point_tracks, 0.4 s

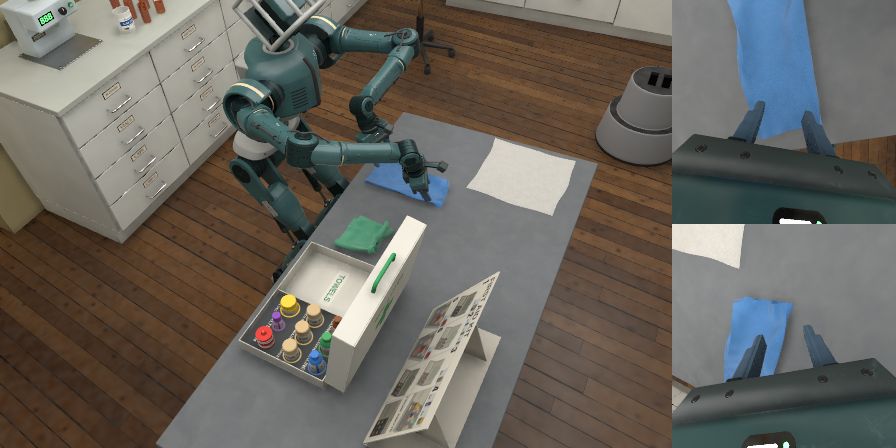R 284 -107 1768, 39 45 80, -2 88 -48, 52. L 158 -219 1882, 38 71 59, -78 59 -21, 52. Base. Camera 1343, -8 -67 -74
0: (415.1, 168.3, 1.672)
1: (425.1, 178.9, 1.786)
2: (426.5, 198.5, 1.751)
10: (370.2, 127.8, 1.811)
11: (374.2, 163.3, 1.874)
12: (390.8, 151.1, 1.889)
base: (0.000, 0.000, 0.000)

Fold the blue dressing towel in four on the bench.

0: (411.2, 164.0, 1.670)
1: (417.3, 176.8, 1.789)
2: (425.5, 196.2, 1.740)
10: (383.4, 116.1, 1.830)
11: (380.4, 154.2, 1.878)
12: (402.5, 145.6, 1.891)
